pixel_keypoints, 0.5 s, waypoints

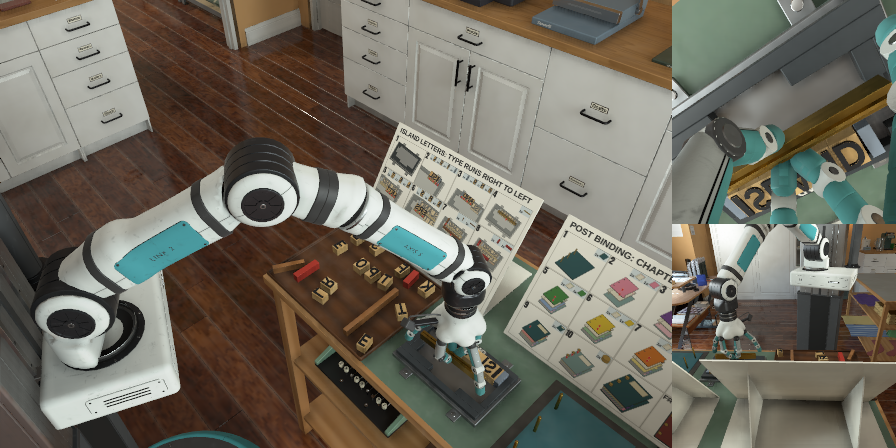R 237 262 1152, 4 73 69, 72 -50 48, 10, tips 0 -13 147, 89 -29 145, 7 10 146, -7 10 146, -89 -29 145. Base. Camera 1057, -5 -73 -68

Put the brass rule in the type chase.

R626645495617704497623695493t500508495i500500500m497494497r502493496l499500500 B500500500
